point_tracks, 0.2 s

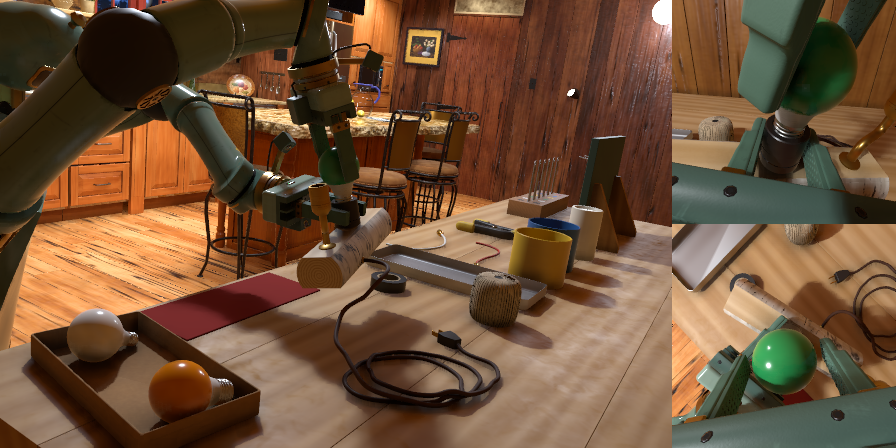R 3 -82 884, 23 90 36, 40 24 -88, 74. L 20 -17 898, 84 22 -49, -53 30 -79, 38. Camera 345, 11 -97 -23
0: (316.6, 84.2, 0.841)
1: (324.3, 161.2, 0.926)
2: (350.9, 171.8, 0.843)
10: (282.7, 195.3, 0.957)
11: (338.0, 217.3, 0.875)
12: (358.6, 206.0, 0.921)

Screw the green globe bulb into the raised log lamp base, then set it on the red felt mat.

0: (322.1, 83.0, 0.850)
1: (316.3, 165.3, 0.920)
2: (358.6, 168.6, 0.850)
10: (282.5, 194.9, 0.957)
11: (344.8, 212.6, 0.890)
12: (352.0, 208.6, 0.906)
